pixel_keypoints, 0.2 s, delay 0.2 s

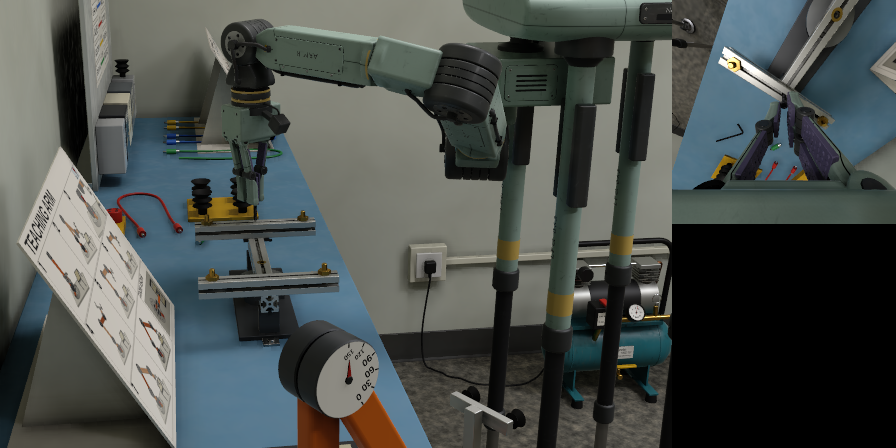R -138 -54 1600, -1 95 31, -73 21 -65, 8. Base. Camera 1452, 1 -95 -32

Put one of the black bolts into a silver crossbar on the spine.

R415351502421455500412459503 B500500500
